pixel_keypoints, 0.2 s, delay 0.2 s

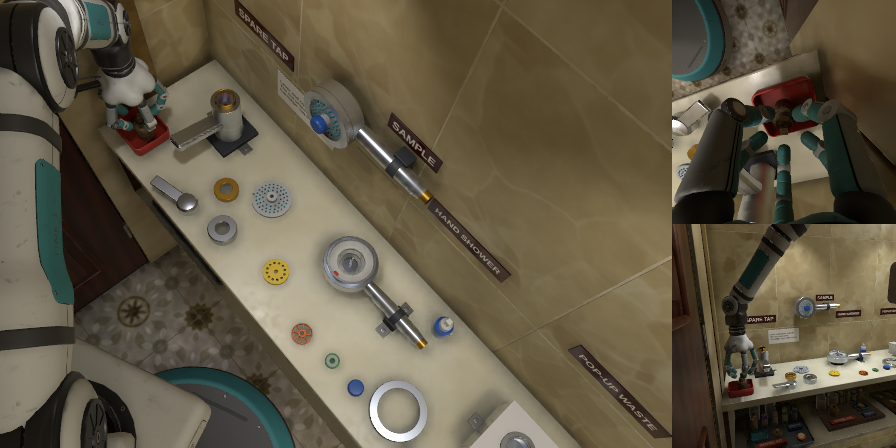R -397 -222 1136, -9 39 92, 51 -77 38, 45, tips 0 -31 146, 29 -10 146, 18 24 146, -18 25 146, -28 -9 146. Camera 1073, 10 -39 -92

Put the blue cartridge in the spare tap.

R284239411287324418312283423t500496500i504499501m503504500r497504500l495499500
